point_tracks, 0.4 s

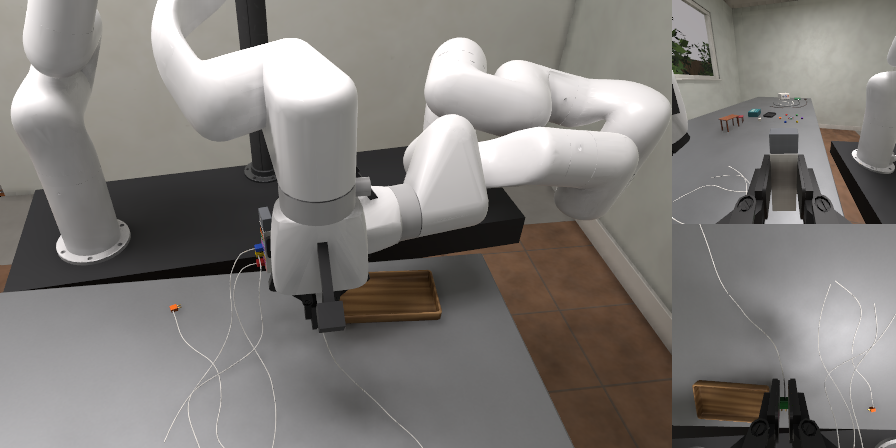R -18 94 671, 0 78 63, -99 9 -11, 8. L -68 15 744, -95 19 -24, -30 -60 74, 24. Camera 1420, 0 -78 -62
0: (317.0, 224.2, 0.595)
1: (331.0, 303.1, 0.672)
2: (307.0, 305.7, 0.669)
10: (369.5, 217.6, 0.773)
11: (277.9, 224.5, 0.761)
12: (286.0, 245.5, 0.728)

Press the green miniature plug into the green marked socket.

0: (276.1, 200.8, 0.596)
1: (291.0, 284.5, 0.671)
2: (273.9, 282.3, 0.674)
10: (369.5, 217.8, 0.773)
11: (280.1, 230.3, 0.752)
12: (283.8, 239.9, 0.737)
